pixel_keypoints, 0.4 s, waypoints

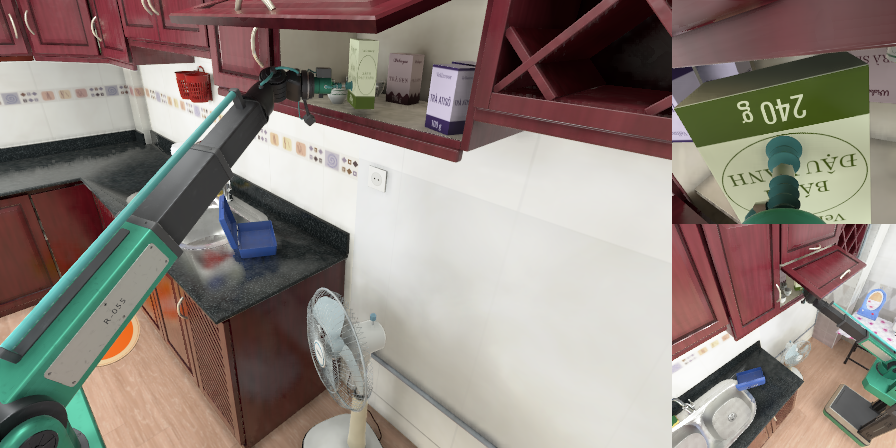R 40 -347 948, 99 -4 15, -15 -46 87, 0. Camera 1705, 3 -88 -47

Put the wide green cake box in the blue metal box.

R426274451476286484473283482
